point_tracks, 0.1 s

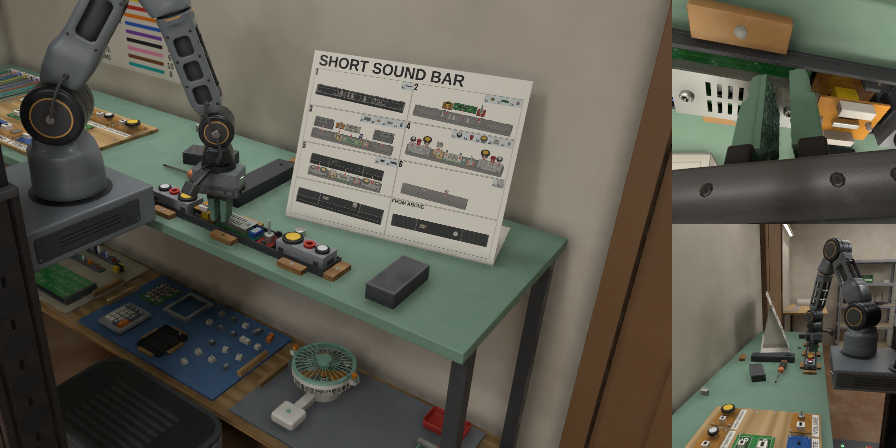R -239 -24 1435, -4 88 47, -97 -14 19, 12. Base. Camera 695, 4 -89 -46
0: (217.6, 158.0, 1.379)
1: (227.3, 212.7, 1.432)
2: (212.8, 210.5, 1.438)
base: (0.000, 0.000, 0.000)

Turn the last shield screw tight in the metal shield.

0: (221.6, 158.4, 1.378)
1: (231.5, 211.4, 1.438)
2: (216.1, 212.7, 1.430)
